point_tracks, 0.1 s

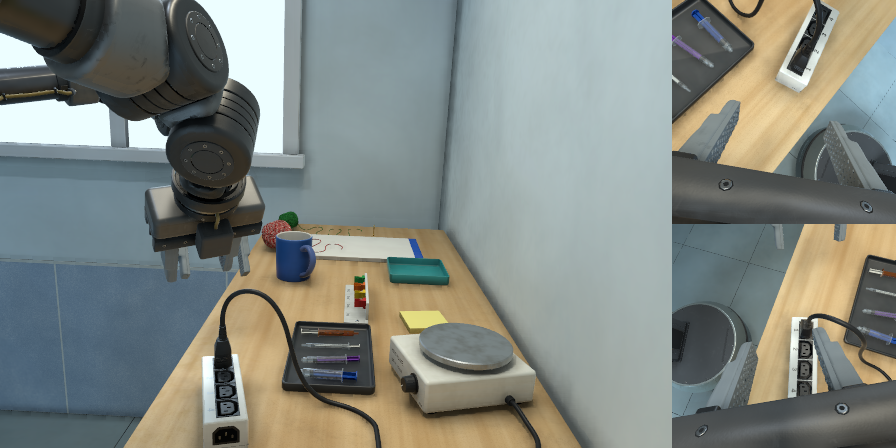R -159 46 632, -26 61 75, 89 -16 43, 53. L -181 67 821, 20 91 -37, -88 0 -48, 80. Base. Camera 407, 4 -97 -24
0: (206.1, 196.3, 0.542)
1: (165.5, 269.4, 0.616)
2: (228.4, 257.3, 0.648)
10: (205.4, 196.4, 0.866)
11: (180.8, 268.5, 0.797)
12: (246.2, 266.0, 0.845)
base: (0.000, 0.000, 0.000)

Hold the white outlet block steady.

0: (210.7, 222.2, 0.543)
1: (176.5, 281.4, 0.629)
2: (236.7, 275.4, 0.650)
10: (209.4, 207.2, 0.862)
11: (179.4, 278.5, 0.791)
12: (248.2, 275.6, 0.824)
